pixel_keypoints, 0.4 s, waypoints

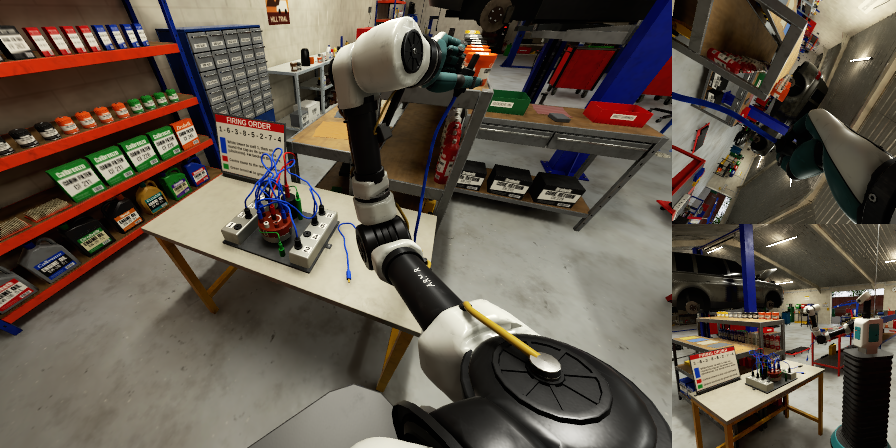R 249 -259 425, 98 8 18, -8 -67 74, 0, tips 13 40 121, 19 48 121, 7 46 62, -11 44 56, -22 42 51. Base. Head -30 42. Camera 725, 0 -74 -67

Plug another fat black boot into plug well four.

R574269503636290503632286503t506528485i504476484m500500501r500500500l500500500 B530550422
